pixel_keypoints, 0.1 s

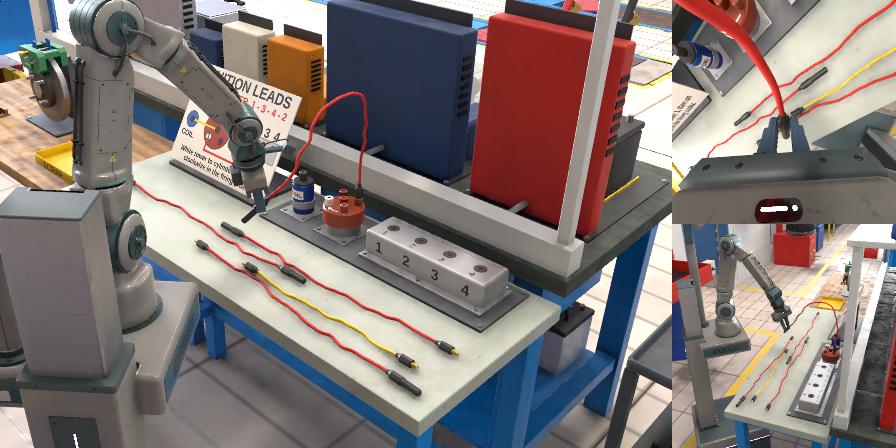R -168 -46 1691, 9 69 72, 23 69 -69, 16. Base. Camera 983, 1 -87 -49

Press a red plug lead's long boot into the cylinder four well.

R436420474450472473453482480 B500500500
